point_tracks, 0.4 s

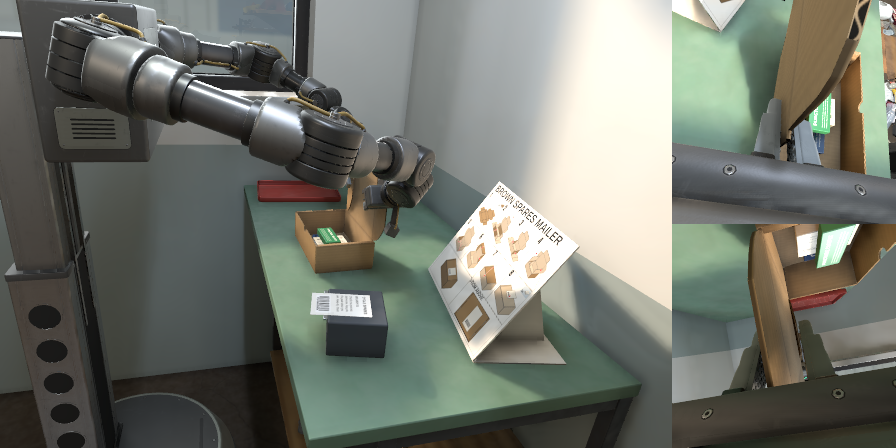R 95 -46 1141, -27 16 95, -96 6 -28, 30. L 43 -115 1290, 17 89 -43, -96 5 -28, 8. Base. Camera 1407, 6 -92 -38
0: (392.3, 193.4, 1.027)
1: (382.9, 203.8, 1.148)
2: (364.0, 204.8, 1.134)
10: (342.8, 146.4, 1.341)
11: (345.7, 181.7, 1.286)
12: (355.2, 181.5, 1.294)
base: (0.000, 0.000, 0.000)

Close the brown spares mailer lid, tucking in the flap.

0: (396.1, 188.8, 1.005)
1: (392.3, 199.6, 1.131)
2: (360.7, 201.1, 1.108)
10: (342.6, 146.2, 1.341)
11: (347.1, 181.5, 1.287)
12: (354.0, 181.3, 1.292)
base: (0.000, 0.000, -0.001)
